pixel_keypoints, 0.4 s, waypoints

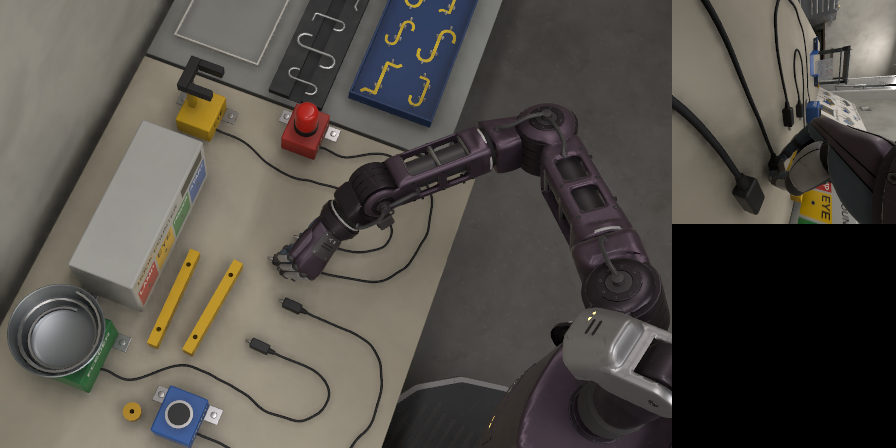R -80 59 1433, -68 10 72, -26 89 -37, 4, tips 13 26 104, 13 49 105, 5 37 60, -8 33 53, -18 33 49. Base. Camera 1373, 7 -36 -93

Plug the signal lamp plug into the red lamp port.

R499536473448537474444554476t501510497i501491497m500500495r500500498l500500497
